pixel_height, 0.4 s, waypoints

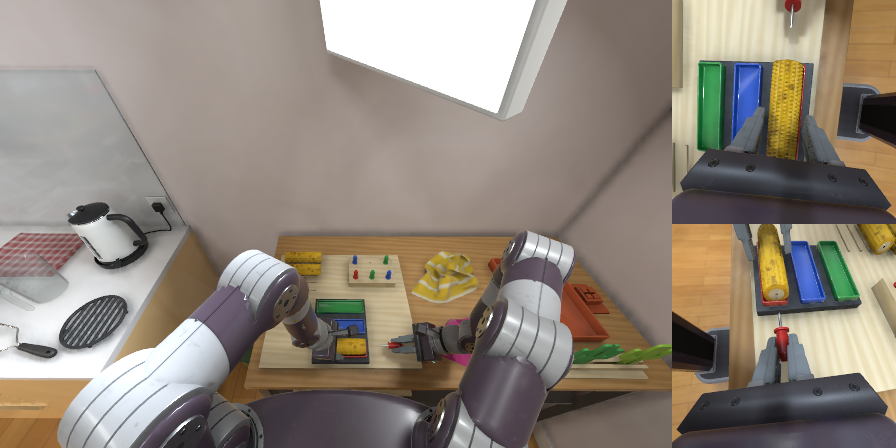R 182 783 287, -70 69 16, 1 -21 98, 15. L 7 773 286, 36 92 18, -10 23 -97, 53. Base. Camera 852, 0 69 72, 100 0 0

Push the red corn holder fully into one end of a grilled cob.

R396345069500500500485 L336333120525538516500 B500500500
